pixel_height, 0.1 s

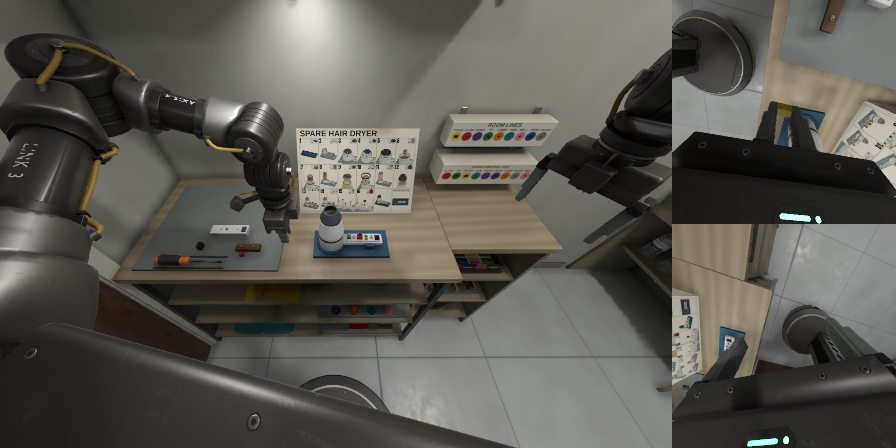R 396 298 281, 0 100 0, 52 0 -86, 110. L -134 480 374, 0 100 0, 0 0 100, 19. Base. Camera 639, 0 76 65, 100 0 0

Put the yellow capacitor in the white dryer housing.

R555212341 L305232170500500500496 B500500500
